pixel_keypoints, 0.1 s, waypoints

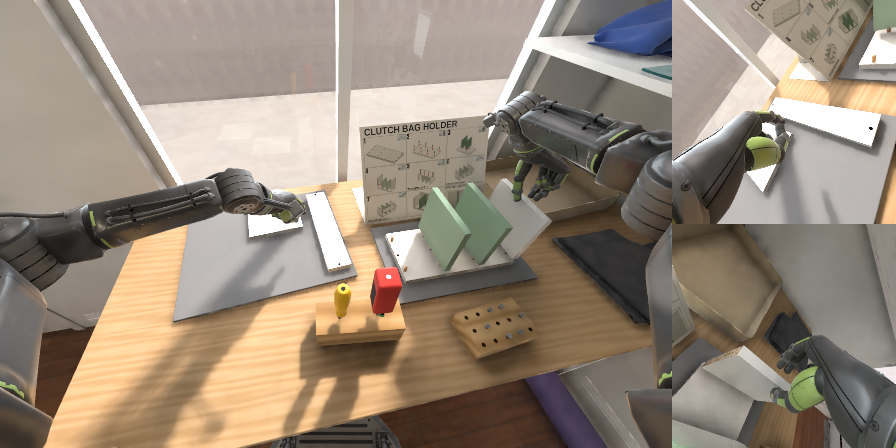R 477 -72 621, 4 85 52, 99 -12 11, 30, tips 15 24 125, 23 69 125, 6 69 126, -10 40 65, -21 39 58. L -124 6 645, 0 68 74, -34 69 -64, 0, tips 32 -78 94, 29 -110 121, 5 -40 64, -10 -37 59, -22 -37 55. Base. Head 0 47. Camera 606, 0 -68 -74

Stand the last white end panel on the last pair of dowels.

R713367468686445470702442469t500499500i500500500m501501500r500500501l500500501 L443446518t500500500i500500500m500500500r500500500l500501501 B500500500 E499500
